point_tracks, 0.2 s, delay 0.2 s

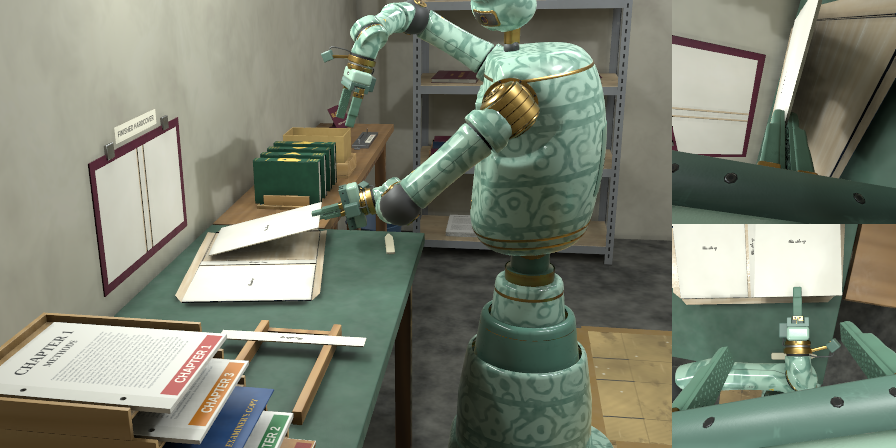R 24 -264 2116, -27 93 24, -18 -30 94, 110. L -50 -23 2213, -96 24 10, 26 92 29, 2. Base. Camera 749, -3 -95 -31
0: (358.1, 69.3, 2.087)
1: (349.8, 121.4, 2.055)
2: (339.8, 111.9, 2.177)
10: (360.7, 202.9, 2.201)
11: (317.0, 218.1, 2.217)
12: (314.8, 210.5, 2.210)
base: (0.000, 0.000, 0.000)

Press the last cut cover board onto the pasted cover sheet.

0: (358.2, 69.3, 2.087)
1: (349.9, 121.3, 2.055)
2: (339.8, 111.9, 2.177)
10: (357.7, 204.7, 2.204)
11: (314.0, 219.6, 2.219)
12: (311.9, 212.1, 2.213)
